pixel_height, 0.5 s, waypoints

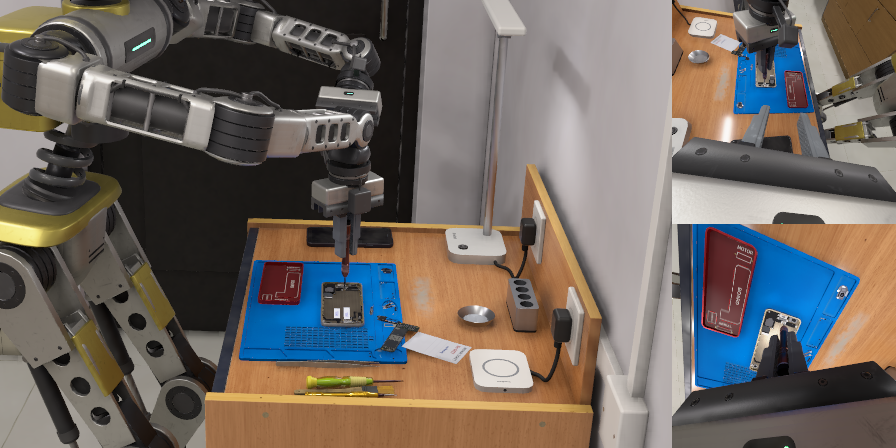R 37 744 1690, 0 100 0, 84 0 54, 11. L 22 641 1889, -19 60 -78, -97 0 24, 40. Base. Camera 825, 1 38 92, 100 -3 0

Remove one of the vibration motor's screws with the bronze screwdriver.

R345248079500374500489 L338148184500500500500
